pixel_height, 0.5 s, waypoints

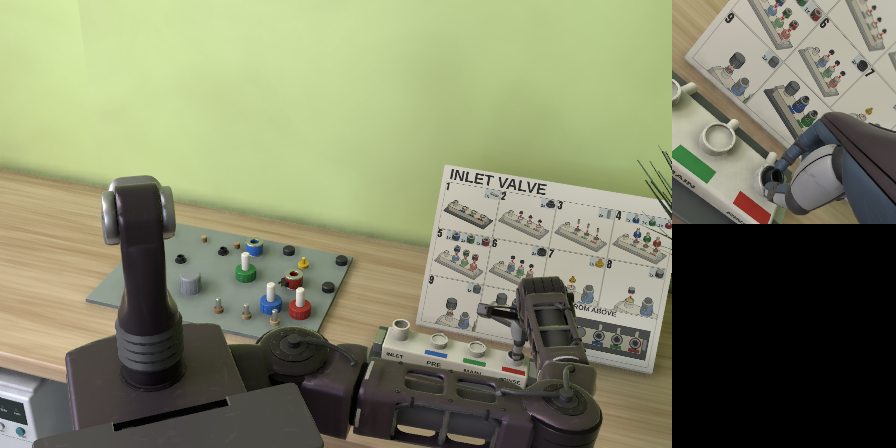R 342 812 988, 0 100 1, 27 -1 96, 5, tips 13 26 104, 13 51 105, 5 37 58, -8 34 51, -18 33 46. Base. Camera 877, 2 51 86, 100 -5 0

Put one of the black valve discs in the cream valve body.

R516342077500499500508t500495500i499506500m500500502r500500502l500500500 B500500500
